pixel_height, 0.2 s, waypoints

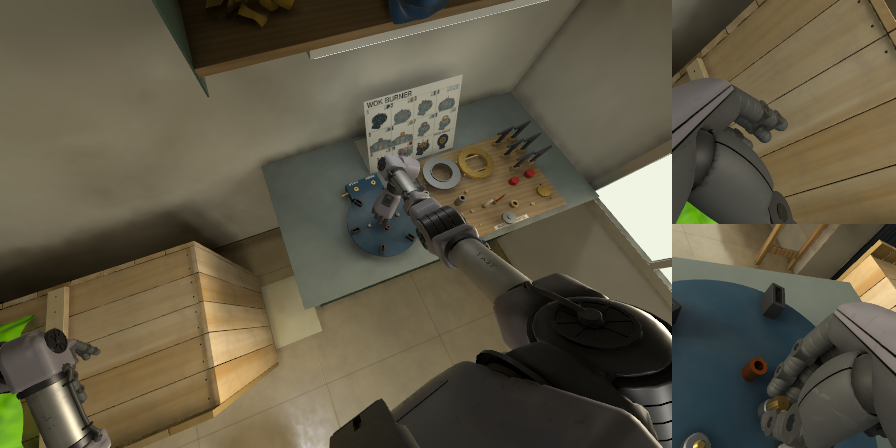R 189 883 367, -1 100 1, -49 0 -87, 9, tips 16 34 124, 21 59 125, 5 57 126, -11 40 66, -27 38 59. L -577 651 -118, 10 81 -57, 56 -52 -65, 96, tips 15 12 123, 26 -105 124, 5 -106 125, -16 -106 122, -40 -102 103. Base. Camera 943, 0 93 36, 100 0 0

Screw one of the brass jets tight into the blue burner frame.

R384217062499493499491t500503500i500497500m500500499r500500500l500500499 L085373292500500500500 B500500500
